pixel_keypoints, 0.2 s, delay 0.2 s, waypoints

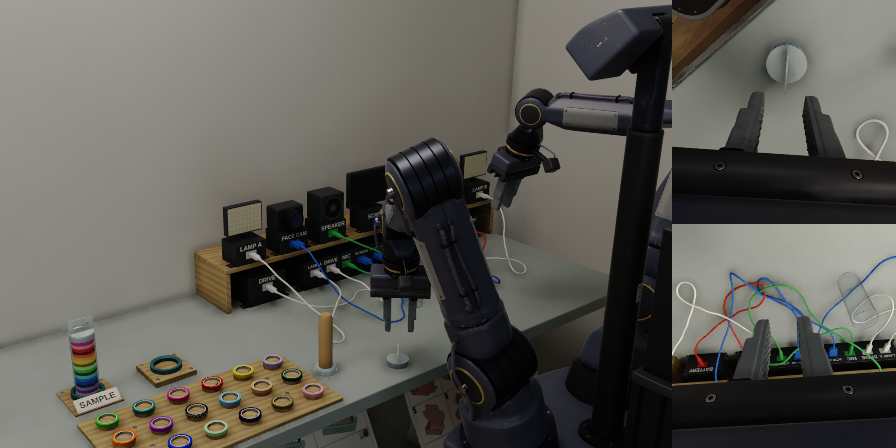R 353 -47 1762, -19 81 55, -79 20 -58, 22. L 121 192 1583, 1 89 46, -100 -2 7, 32. Base. Camera 1593, 0 -94 -34

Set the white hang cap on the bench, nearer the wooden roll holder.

R681394500670463500657468500 L562596509548674508573675509 B500500500
